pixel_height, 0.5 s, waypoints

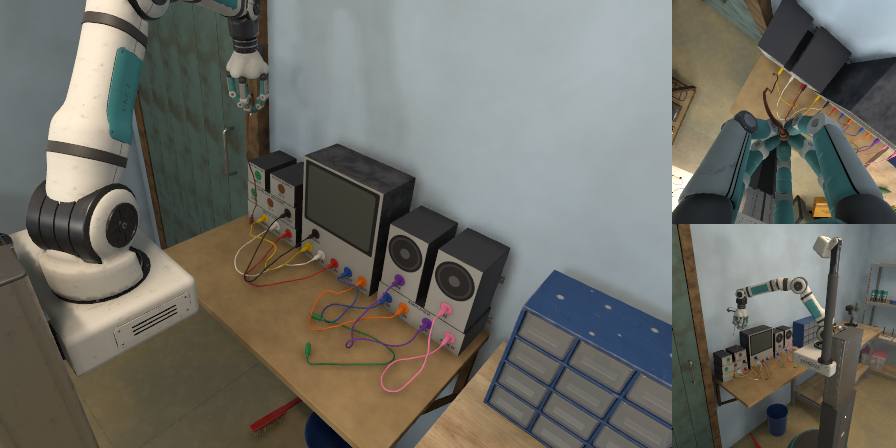R -201 395 1148, 3 99 11, 46 8 -88, 10, tips 0 -16 144, 14 -5 144, 7 8 145, -8 11 144, -10 -4 145. Base. Camera 853, 4 55 83, 100 -7 0

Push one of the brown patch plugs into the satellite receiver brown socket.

R251120417496500501490t503515490i474494484m475477471r507492495l528515473 B500500500
